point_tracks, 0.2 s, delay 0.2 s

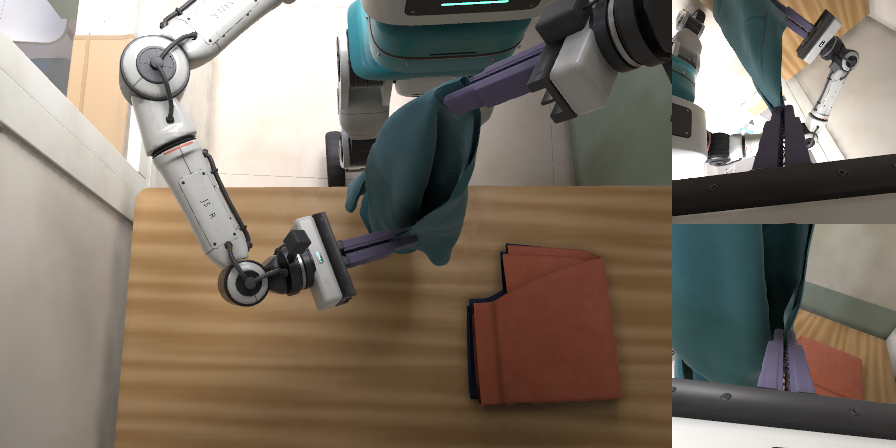R 107 21 896, 90 -23 37, 35 89 -29, 3. L 133 -133 621, -58 14 80, -45 76 -46, 3. Base. Camera 1193, 0 -25 -97
0: (334.2, 256.6, 0.851)
1: (402.5, 229.9, 0.899)
2: (408.3, 243.7, 0.892)
10: (562.8, 55.2, 0.525)
11: (457.1, 104.5, 0.616)
12: (464.9, 89.8, 0.626)
base: (0.000, 0.000, 0.000)

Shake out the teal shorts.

0: (307.9, 255.0, 0.829)
1: (381.5, 239.4, 0.880)
2: (385.2, 251.8, 0.873)
10: (560.4, 53.7, 0.524)
11: (456.4, 109.6, 0.613)
12: (467.8, 101.1, 0.627)
